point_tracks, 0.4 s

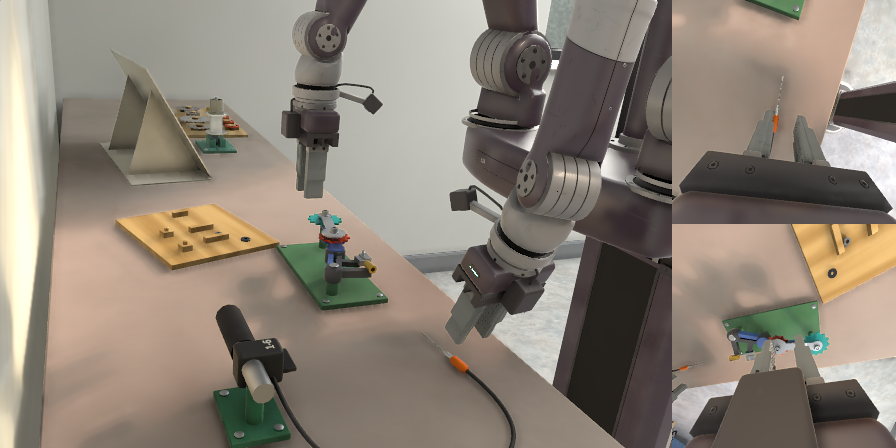R -41 -58 970, -8 94 34, -34 -34 88, 30. L 162 123 760, -25 73 64, 88 -11 47, 30. Base. Camera 419, 7 -94 -34
0: (313.6, 107.5, 0.930)
1: (313.6, 190.2, 0.948)
2: (303.6, 180.8, 0.992)
10: (512.0, 256.1, 0.684)
11: (485.2, 321.5, 0.772)
12: (453.0, 329.0, 0.749)
base: (0.000, 0.000, 0.000)

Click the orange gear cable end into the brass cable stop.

0: (311.5, 107.3, 0.929)
1: (315.7, 189.7, 0.951)
2: (297.5, 180.7, 0.988)
10: (511.6, 256.9, 0.684)
11: (484.8, 322.2, 0.772)
12: (452.6, 329.7, 0.749)
